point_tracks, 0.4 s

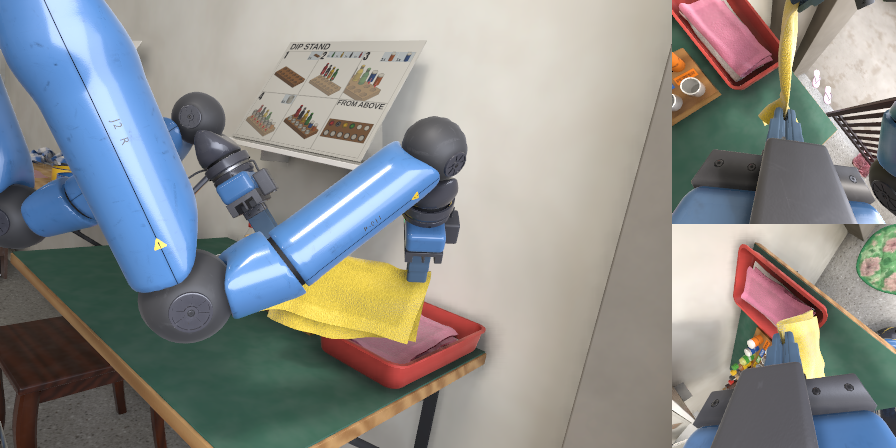R 121 70 716, 3 71 70, -9 70 -70, 5. L -84 38 711, 52 85 9, 0 10 -99, 5. Base. Camera 384, 15 -97 -19
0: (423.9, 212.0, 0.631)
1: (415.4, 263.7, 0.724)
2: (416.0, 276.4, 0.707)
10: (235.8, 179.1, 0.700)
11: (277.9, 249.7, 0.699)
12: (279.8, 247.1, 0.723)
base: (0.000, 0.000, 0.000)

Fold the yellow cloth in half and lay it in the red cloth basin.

0: (424.6, 213.1, 0.635)
1: (416.3, 265.8, 0.726)
2: (416.8, 276.1, 0.712)
10: (237.7, 180.1, 0.705)
11: (279.4, 250.1, 0.705)
12: (280.8, 248.1, 0.725)
base: (0.050, 0.000, -0.001)
